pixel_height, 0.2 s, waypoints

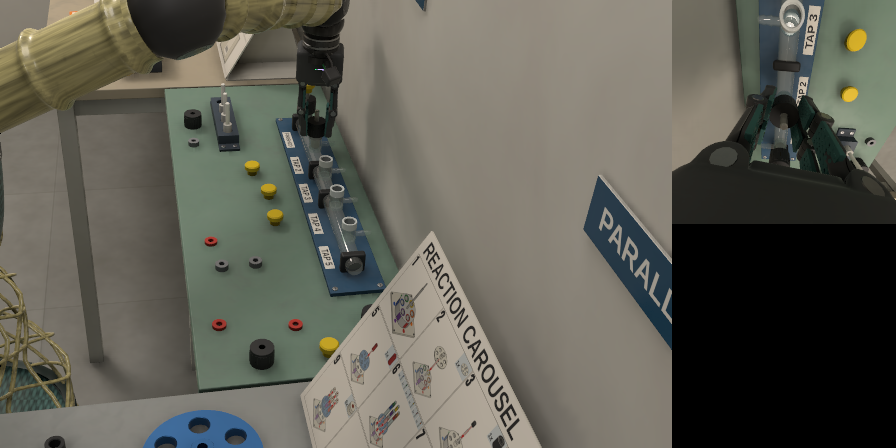R 15 781 1426, 0 100 0, -100 0 1, 31. Camera 881, 4 58 82, 100 -7 0

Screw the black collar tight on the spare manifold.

R315121099500500501495
